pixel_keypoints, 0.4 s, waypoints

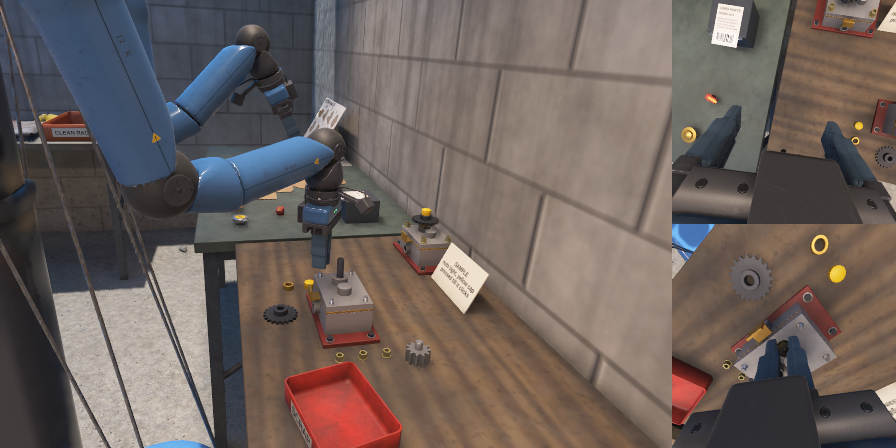R -30 71 917, -5 93 36, 28 -34 90, 12. L -106 -226 1132, 34 76 56, 25 50 -83, 94. Base. Camera 517, 4 -93 -36

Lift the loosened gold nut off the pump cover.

R484494426478585441487583417 L436294499 B500500500
